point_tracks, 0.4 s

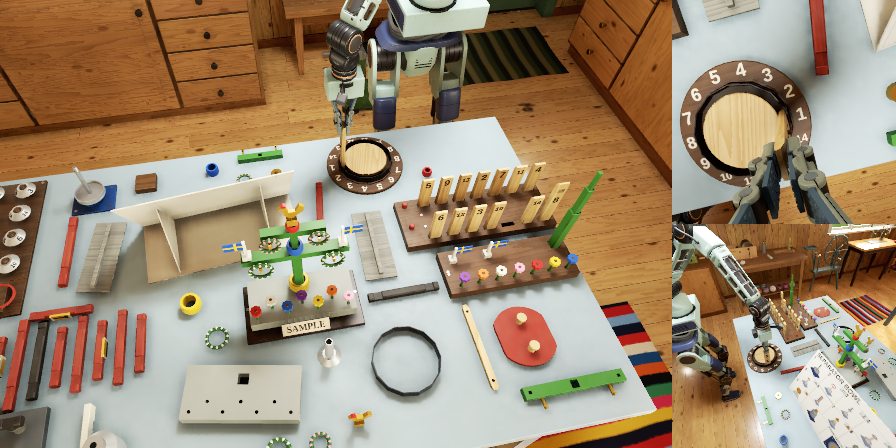R 20 -273 1373, 0 58 82, -98 15 -11, 9. Base. Camera 1108, 0 -58 -81
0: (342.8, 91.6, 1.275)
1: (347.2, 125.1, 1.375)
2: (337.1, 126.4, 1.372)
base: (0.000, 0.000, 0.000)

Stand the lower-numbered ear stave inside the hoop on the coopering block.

0: (342.8, 92.8, 1.278)
1: (349.8, 125.6, 1.379)
2: (334.4, 127.6, 1.374)
